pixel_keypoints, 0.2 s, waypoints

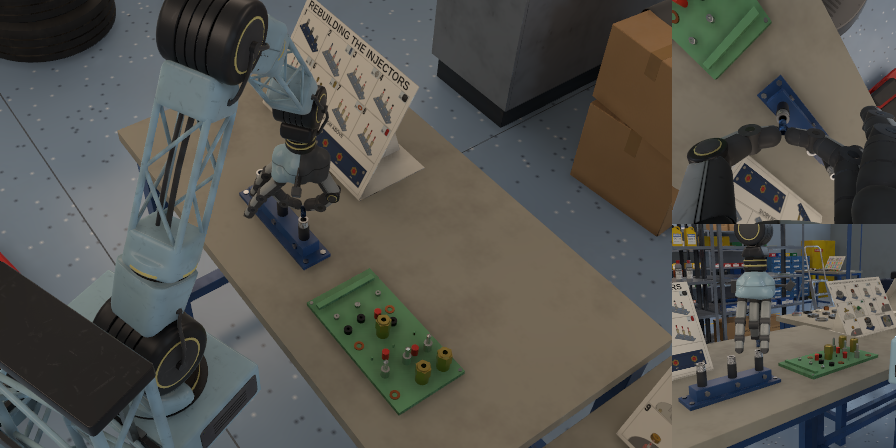R -70 -35 1783, -1 66 75, -99 -10 7, 3, tips 0 -16 158, 30 106 171, 0 11 160, -30 105 171. Camera 1434, 0 -67 -74

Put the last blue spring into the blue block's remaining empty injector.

R465415501470477502462475502t500502499i500500500m500497498r500500500
